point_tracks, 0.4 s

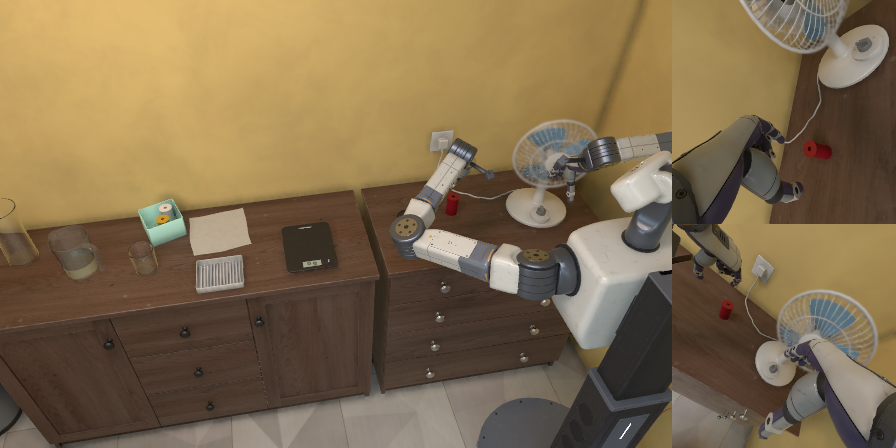R 678 -112 1666, 2 74 68, -17 -66 73, 96, tips 15 -12 123, 21 106 124, 4 106 125, -13 107 122, -28 104 102. L 404 -147 1836, -20 57 79, -59 57 -57, 43, tips 15 -7 124, 15 -86 126, 6 -44 74, -10 -40 66, -22 -39 60. Base. Camera 1343, -2 -73 -68
0: (571.0, 153.2, 1.585)
1: (569.6, 198.0, 1.624)
2: (551.5, 174.3, 1.708)
3: (0.015, -0.012, 0.123)
4: (0.021, 0.106, 0.124)
5: (0.004, 0.106, 0.125)
6: (-0.013, 0.107, 0.122)
7: (-0.028, 0.104, 0.102)
10: (471.1, 154.3, 1.741)
11: (452.3, 183.7, 1.818)
12: (461.2, 173.6, 1.854)
13: (0.015, -0.007, 0.124)
14: (0.015, -0.086, 0.126)
15: (0.006, -0.044, 0.074)
16: (-0.010, -0.040, 0.066)
17: (-0.022, -0.039, 0.060)
base: (0.000, 0.000, 0.000)

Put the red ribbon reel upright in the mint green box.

0: (571.1, 153.2, 1.584)
1: (569.6, 198.1, 1.623)
2: (551.5, 174.3, 1.708)
10: (471.0, 166.9, 1.816)
11: (450.1, 190.7, 1.902)
12: (462.1, 183.0, 1.932)
14: (0.016, -0.086, 0.125)
17: (-0.021, -0.039, 0.060)
